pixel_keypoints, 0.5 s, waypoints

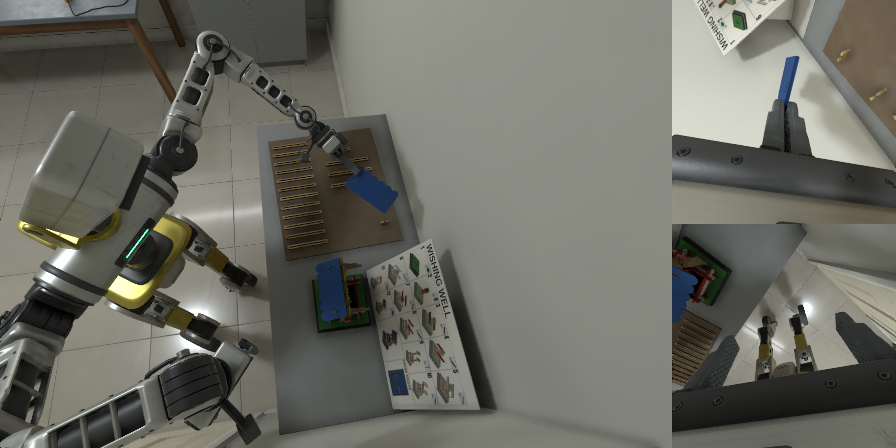R -185 281 605, -4 40 92, -50 78 -37, 110. L 57 -162 1018, 70 67 24, -8 -27 96, 3. Base. Camera 1123, 4 -40 -92

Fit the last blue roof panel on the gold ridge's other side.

R377735500 L505391485521448447523446455 B500500500
